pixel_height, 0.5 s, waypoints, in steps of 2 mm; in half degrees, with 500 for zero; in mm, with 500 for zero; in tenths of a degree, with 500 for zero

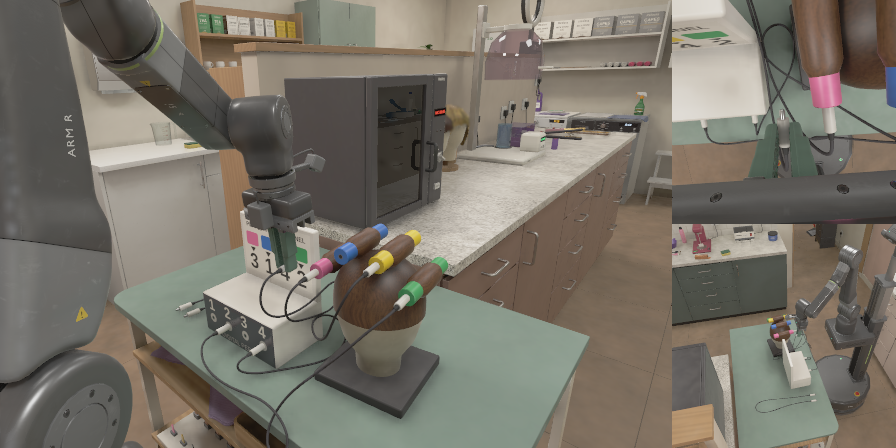R -89 285 621, 7 99 7, 76 0 -65, 10. Base. Camera 1327, -1 34 94, 100 3 0

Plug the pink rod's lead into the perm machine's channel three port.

R255327468500500500490 B500500500
